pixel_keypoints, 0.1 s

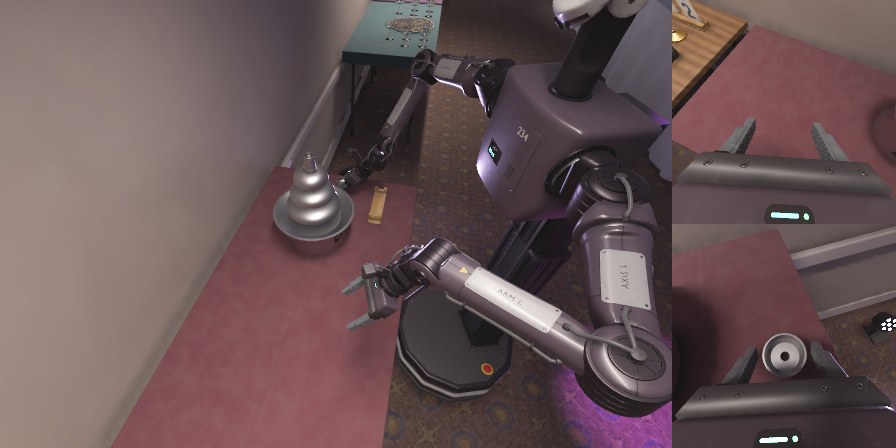R 30 -178 1425, -58 28 77, 45 -67 59, 76. L 35 199 793, -65 55 52, -11 -75 66, 80. Base. Camera 984, -2 -66 -75

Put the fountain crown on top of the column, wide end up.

R524421503501448503511428503 L550589500 B500500500
